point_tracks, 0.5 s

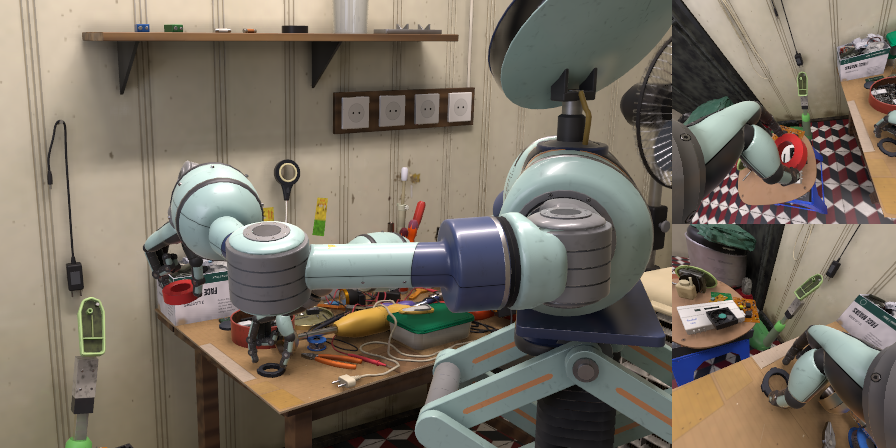R -133 268 1554, -8 100 4, -92 -9 39, 31, tips 15 15 124, 15 77 126, 6 43 69, -10 41 62. L -259 104 1308, 10 93 34, 85 10 -52, 35, tips 15 -13 124, 15 -82 125, 6 -45 63, -10 -43 56. Camera 651, 0 -97 -23
0: (272.6, 297.8, 1.549)
1: (279.2, 359.6, 1.544)
2: (256.8, 355.6, 1.564)
3: (0.015, 0.015, 0.124)
4: (0.015, 0.077, 0.126)
5: (0.006, 0.043, 0.069)
6: (-0.010, 0.041, 0.062)
10: (167.5, 217.9, 1.267)
11: (192.8, 287.2, 1.293)
12: (168.1, 282.7, 1.322)
13: (0.015, -0.013, 0.124)
14: (0.015, -0.082, 0.125)
15: (0.006, -0.045, 0.063)
16: (-0.010, -0.043, 0.056)

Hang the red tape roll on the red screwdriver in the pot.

0: (273.0, 257.7, 1.539)
1: (282.6, 320.3, 1.523)
2: (255.1, 316.7, 1.552)
3: (0.015, 0.007, 0.124)
4: (0.015, 0.087, 0.126)
5: (0.006, 0.043, 0.074)
6: (-0.010, 0.040, 0.065)
10: (167.6, 217.5, 1.266)
11: (189.4, 286.2, 1.297)
12: (171.5, 282.9, 1.318)
13: (0.016, -0.031, 0.122)
14: (0.017, -0.064, 0.123)
16: (-0.010, -0.042, 0.056)
